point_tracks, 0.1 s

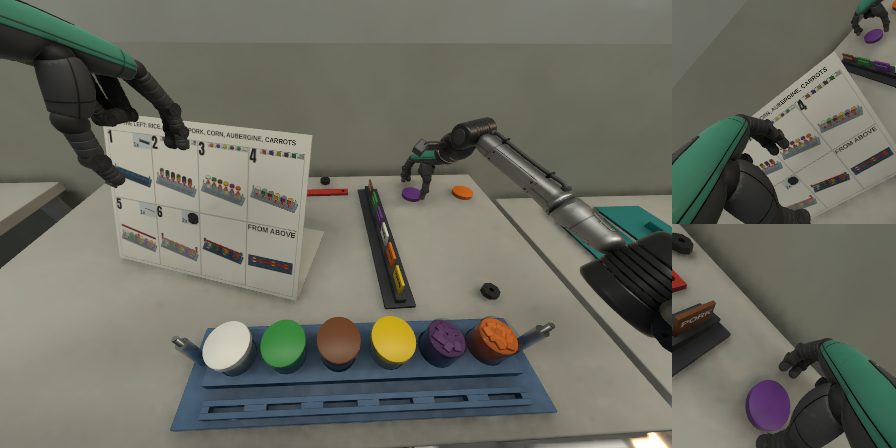R 228 -111 654, -1 71 70, -29 -68 68, 73, tips 15 2 125, 24 91 125, 7 91 125, -10 40 66, -22 39 59. L -215 -80 255, -1 72 70, -23 68 -70, 70, tips 14 -4 124, 23 -89 125, 6 -89 125, -10 -40 66, -21 -39 60. Base. Head -2 34. Camera 411, 1 -72 -70
0: (425.2, 145.7, 0.569)
1: (422.0, 194.3, 0.622)
2: (405.1, 176.3, 0.685)
3: (0.015, 0.002, 0.125)
4: (0.024, 0.091, 0.125)
5: (0.007, 0.091, 0.125)
6: (-0.010, 0.040, 0.066)
7: (-0.022, 0.039, 0.059)
10: (56.7, 6.6, 0.172)
11: (109.3, 173.6, 0.224)
12: (175.2, 136.9, 0.287)
13: (0.014, -0.004, 0.124)
14: (0.023, -0.089, 0.125)
15: (0.006, -0.089, 0.125)
16: (-0.010, -0.040, 0.066)
17: (-0.021, -0.039, 0.060)
base: (0.000, 0.000, 0.000)
head: (-0.040, 0.602)

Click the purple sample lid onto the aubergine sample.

0: (423.2, 152.5, 0.582)
1: (420.1, 199.6, 0.635)
2: (403.7, 181.3, 0.698)
3: (0.015, 0.001, 0.125)
4: (0.024, 0.090, 0.125)
7: (-0.021, 0.039, 0.059)
10: (56.4, 6.0, 0.171)
11: (109.1, 173.5, 0.223)
12: (175.2, 136.7, 0.287)
13: (0.015, -0.003, 0.124)
16: (-0.010, -0.040, 0.065)
head: (-0.038, 0.600)
